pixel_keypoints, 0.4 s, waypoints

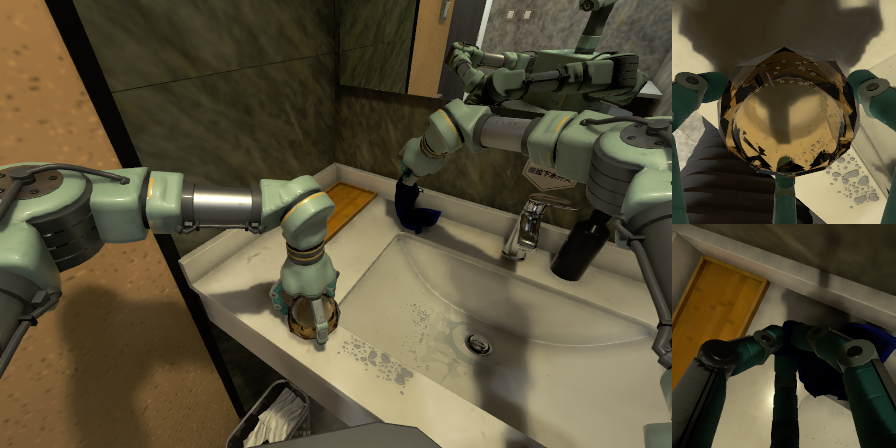R 187 -137 777, -12 18 98, 70 71 -4, 5, tips 0 -7 148, 9 9 148, -10 8 147. L -48 168 564, 0 81 59, 63 -46 63, 94, tips 0 56 147, 45 -24 147, -50 -28 147. Base. Head -10 36. Camera 504, 0 -81 -59

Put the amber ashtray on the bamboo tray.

R583426557564450547569456546t500513493i486488491m513490492 L470562500491607493456657509t500482499i477513495m526515497 B500500500
